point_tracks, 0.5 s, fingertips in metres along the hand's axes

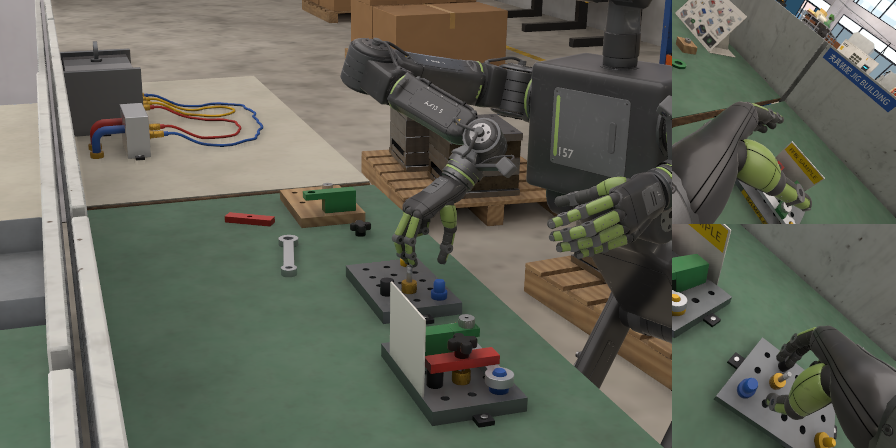R 154 56 1734, -6 97 22, -91 4 -41, 44, tips 15 17 125, 24 76 126, 6 76 125, -10 40 61, -21 39 55. L 306 -14 1396, -91 23 34, 26 -31 91, 96, tips 15 12 123, 21 -106 124, 4 -106 125, -13 -107 122, -28 -104 102. Base. Camera 710, -1 -94 -33
0: (431.4, 186.6, 1.707)
1: (442.2, 255.1, 1.747)
2: (408.9, 257.0, 1.721)
3 thumb: (0.015, 0.017, 0.125)
4 index: (0.024, 0.076, 0.126)
5 middle: (0.006, 0.076, 0.125)
6 ring: (-0.010, 0.040, 0.061)
7 little: (-0.021, 0.039, 0.055)
10: (648.9, 191.6, 1.355)
11: (562.2, 200.3, 1.449)
12: (556.7, 226.0, 1.343)
13 thumb: (0.015, 0.012, 0.123)
14 index: (0.021, -0.106, 0.124)
15 middle: (0.004, -0.106, 0.125)
16 ring: (-0.013, -0.107, 0.122)
17 little: (-0.028, -0.104, 0.102)
base: (0.000, 0.000, 0.000)

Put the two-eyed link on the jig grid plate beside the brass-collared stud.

0: (393.9, 167.2, 1.792)
1: (394.2, 237.3, 1.809)
2: (360.6, 229.8, 1.789)
4 index: (0.024, 0.077, 0.126)
5 middle: (0.006, 0.077, 0.125)
6 ring: (-0.010, 0.040, 0.064)
7 little: (-0.021, 0.040, 0.058)
10: (648.5, 191.4, 1.356)
11: (561.9, 200.2, 1.450)
12: (556.3, 225.7, 1.344)
